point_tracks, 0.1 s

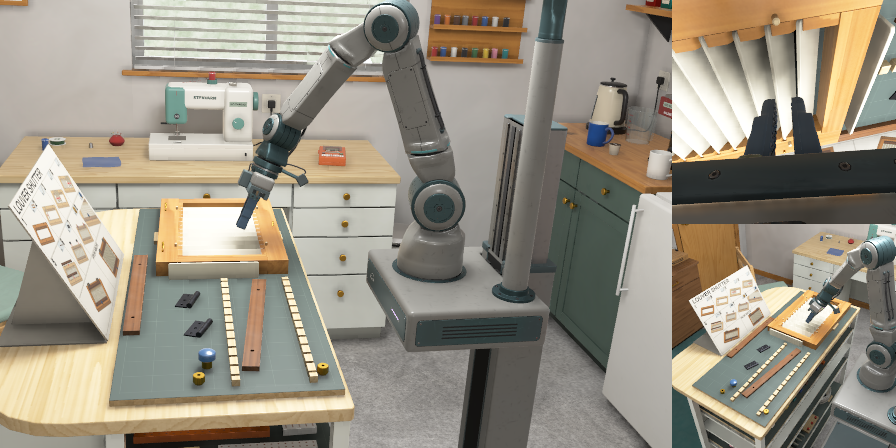R -213 -3 1799, -41 91 10, 18 19 -96, 13. Base. Camera 708, 6 -94 -33
0: (262.5, 173.4, 1.786)
1: (240.8, 220.2, 1.814)
2: (241.8, 222.9, 1.783)
base: (0.000, 0.000, 0.000)

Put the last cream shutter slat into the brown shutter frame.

0: (266.3, 184.6, 1.721)
1: (242.3, 230.4, 1.759)
2: (243.3, 235.0, 1.728)
